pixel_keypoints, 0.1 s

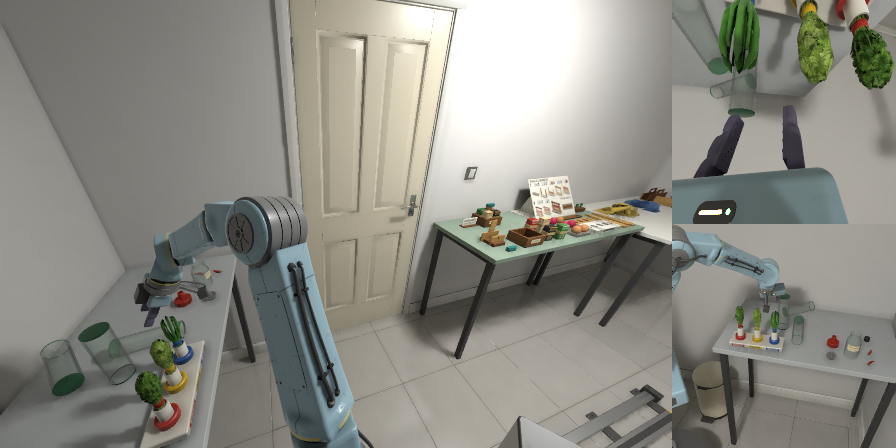R -455 234 546, -42 90 11, 68 39 -62, 48. Base. Camera 1541, 0 -90 -43

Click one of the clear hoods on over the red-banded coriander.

R299577470292629493295656492 B500500500
